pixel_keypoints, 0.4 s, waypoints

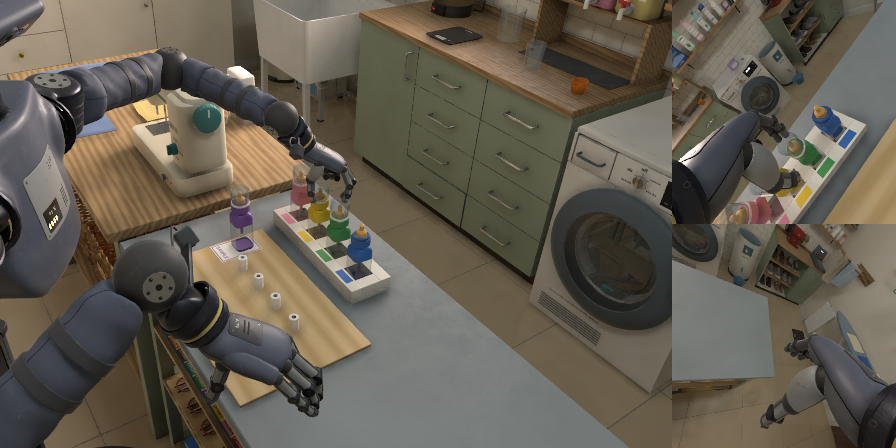R -89 203 768, -4 82 57, 100 0 7, 96, tips 15 -12 123, 21 106 124, 4 106 125, -13 107 122, -28 104 102. L -16 -62 1462, -3 82 57, -98 8 -17, 55, tips 15 -12 124, 24 -81 125, 6 -82 125, -10 -41 61, -22 -41 55. Base. Camera 987, 4 -82 -57

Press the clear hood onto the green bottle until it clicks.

R423640500 L492404511472474510507470510t500500500m500500500r500500503l501502505 B499500500
